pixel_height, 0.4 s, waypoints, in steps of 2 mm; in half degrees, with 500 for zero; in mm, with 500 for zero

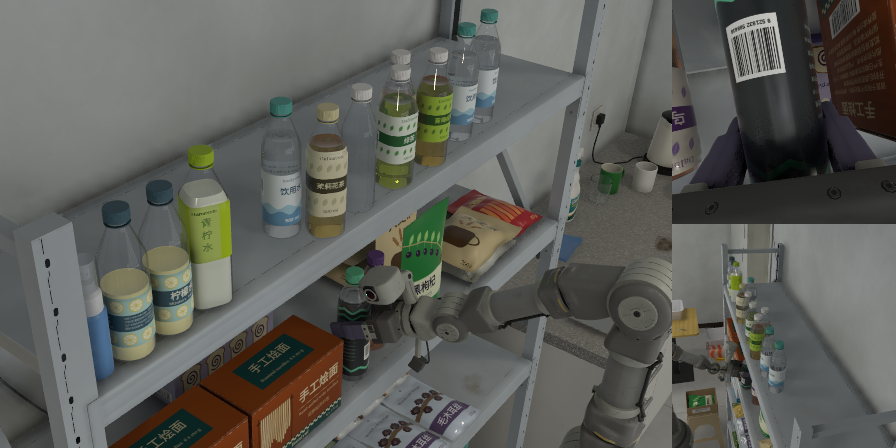R 50 1011 1313, -81 38 45, -49 0 -87, 65. Camera 2520, 1 52 85, 100 -3 0

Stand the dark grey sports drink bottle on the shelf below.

R330316749500500500490
